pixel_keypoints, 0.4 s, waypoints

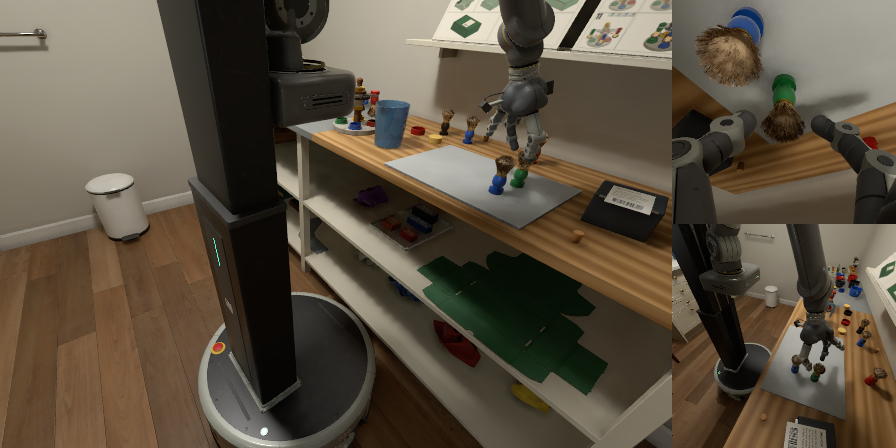R 486 -199 806, 29 80 53, -1 -55 83, 54, tips 0 -40 176, 30 125 157, 0 37 178, -30 124 157. Base. Camera 1226, 3 -84 -55

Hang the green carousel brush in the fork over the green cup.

R683338525689412529676397519t500505500i500500500m500495500r500500500 B500500500
